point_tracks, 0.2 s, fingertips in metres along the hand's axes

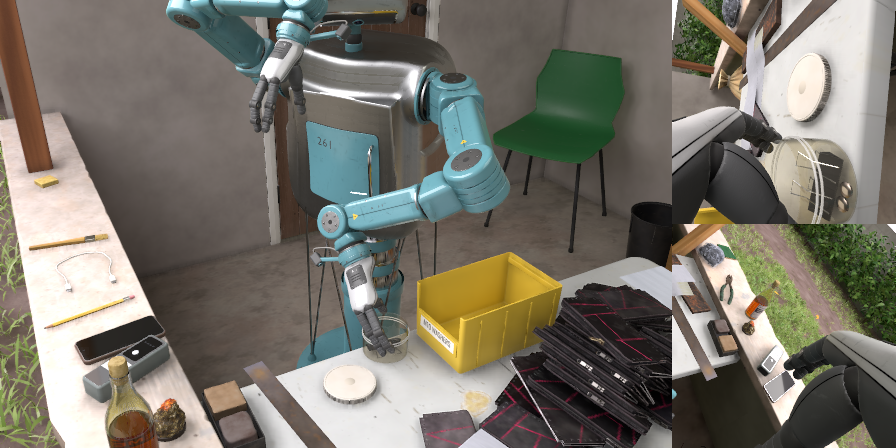R -99 -201 1245, 1 89 46, -56 39 -73, 96, tips 15 -12 123, 21 106 124, 4 106 125. L 91 200 1267, 52 77 38, 4 -47 88, 96, tips 15 16 121, 21 -110 122, 4 -109 124. Camera 816, -1 -89 -46
0: (278.5, 51.4, 1.190)
1: (300.4, 107.7, 1.288)
2: (262.1, 124.5, 1.203)
3 thumb: (0.015, -0.012, 0.123)
4 index: (0.021, 0.106, 0.124)
5 middle: (0.004, 0.106, 0.125)
10: (351.0, 281.8, 1.221)
11: (382.2, 310.1, 1.318)
12: (383.6, 347.2, 1.216)
13 thumb: (0.015, 0.016, 0.121)
14 index: (0.021, -0.110, 0.122)
15 middle: (0.004, -0.109, 0.124)

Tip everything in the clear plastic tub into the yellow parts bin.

0: (278.4, 51.4, 1.190)
1: (300.3, 107.7, 1.288)
2: (261.9, 124.6, 1.203)
10: (352.3, 286.3, 1.226)
11: (383.3, 314.3, 1.323)
12: (384.7, 351.5, 1.221)
13 thumb: (0.015, 0.013, 0.123)
14 index: (0.021, -0.103, 0.125)
15 middle: (0.004, -0.105, 0.125)
